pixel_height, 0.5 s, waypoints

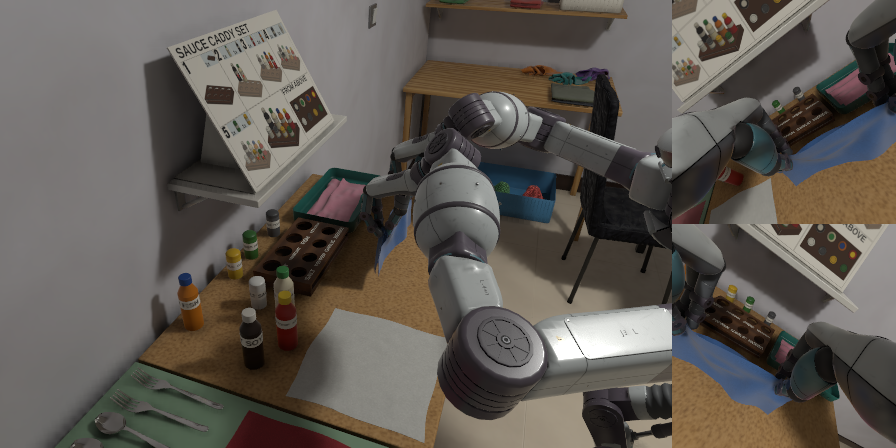R 175 610 1129, -10 99 3, -93 -11 36, 0, tips 21 42 155, 30 60 154, 6 59 153. L 104 611 954, -10 99 3, 93 11 -35, 0, tips 20 -44 155, 28 -62 155, 6 -59 153. Base. Camera 768, 0 53 85, 100 0 0

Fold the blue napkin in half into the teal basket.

R403177161502500505501t504536486i499482492m501493496 L382210161502500505500t505463485i501521491m501507496 B500500500
